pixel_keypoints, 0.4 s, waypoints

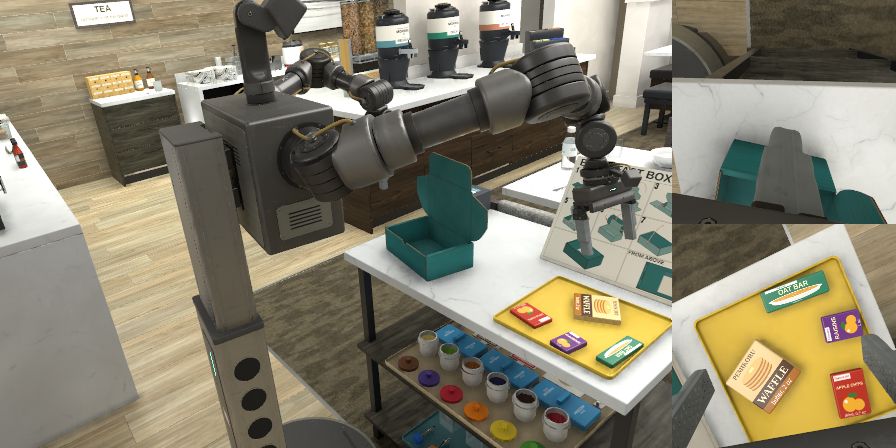R 548 34 999, 21 97 15, -91 25 -34, 110. L 152 -124 1590, 10 91 40, 91 -25 34, 0. Base. Camera 719, -10 -91 -41

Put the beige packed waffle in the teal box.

R765473542777537571754570539 L544387500550440501542443499 B500500500
